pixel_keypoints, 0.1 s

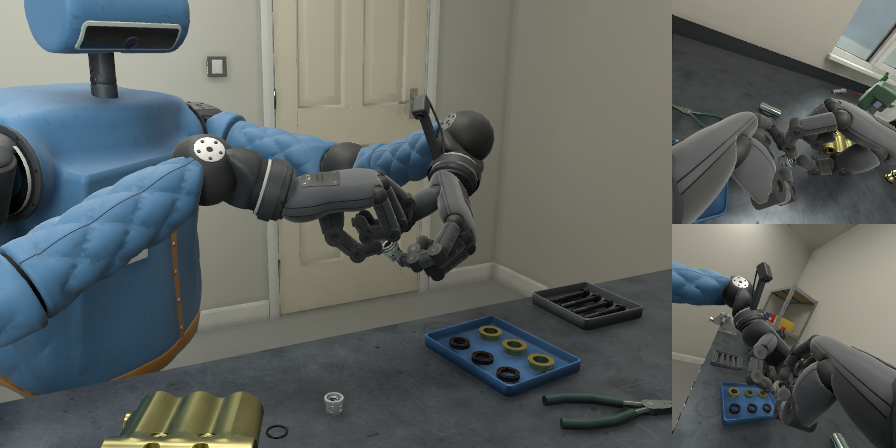R 62 24 697, 56 72 41, 83 -50 -25, 3, tips 17 32 108, 25 57 109, 6 45 64, -14 42 57. L 65 42 705, -77 63 -12, -47 -42 77, 13, tips 17 -26 108, 26 -67 109, 6 -44 75, -13 -40 66. Camera 365, 0 -96 -27

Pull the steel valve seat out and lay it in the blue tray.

R494410500547536499560524501t501507497i499494496r500500501 L634454501550544497563561505t500495500i499505500m500500500r500500499
